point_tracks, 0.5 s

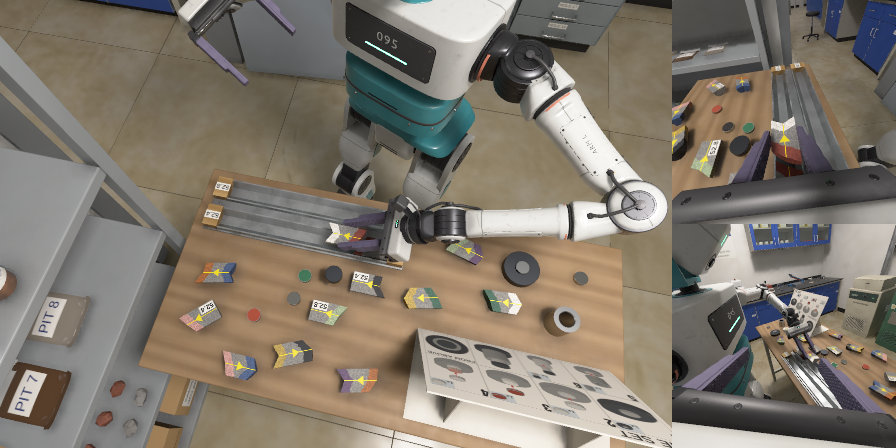R -138 -338 886, 73 67 13, -67 74 -4, 128. L 26 25 1026, -75 9 66, 22 -90 38, 47. Base. Camera 1032, -2 -39 -92
0: (219.0, 8.5, 0.870)
1: (290.4, 25.8, 0.888)
2: (240.0, 80.0, 0.883)
10: (389.6, 229.4, 0.948)
11: (349.4, 220.6, 1.039)
12: (343.2, 247.1, 1.014)
base: (0.000, 0.000, 0.000)

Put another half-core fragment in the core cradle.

10: (389.1, 233.6, 0.970)
11: (349.3, 226.9, 1.060)
12: (344.4, 248.2, 1.039)
